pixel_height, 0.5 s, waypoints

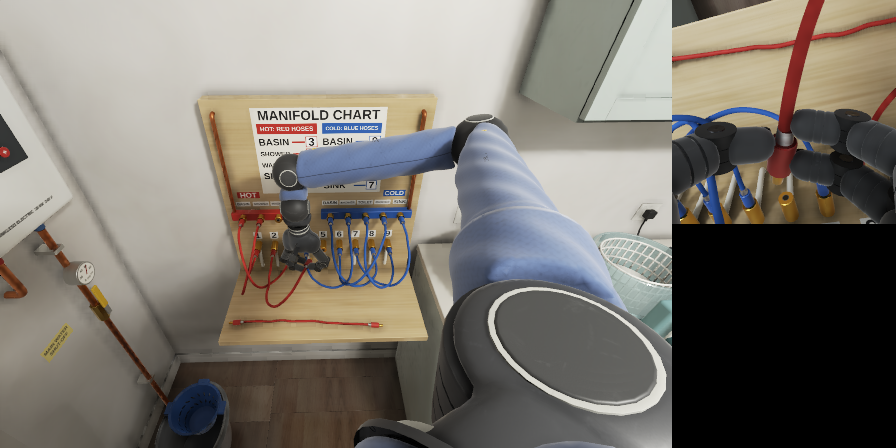R -94 703 703, 4 99 17, -96 0 27, 9, tips 0 -17 158, 15 13 159, -15 15 160. Base. Head -48 37. Camera 978, 0 60 80, 100 0 0

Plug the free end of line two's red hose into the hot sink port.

R292235335499463500491t500512492i500491496m500488494 B500500500
